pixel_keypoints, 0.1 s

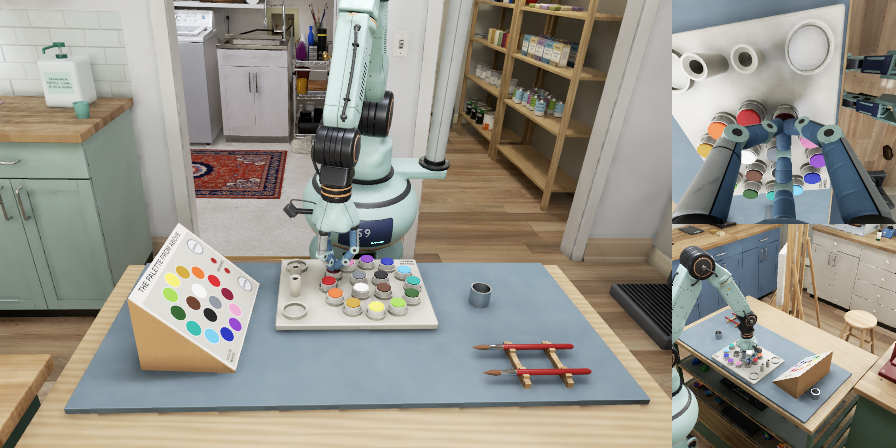R -5 81 1005, -3 89 45, 58 -35 74, 0, tips 0 -7 145, 6 3 144, -6 3 144. Base. Camera 591, 3 -89 -45

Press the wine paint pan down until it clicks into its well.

R499491508494570508500564508t500496502i504502503m496502503 B500500500
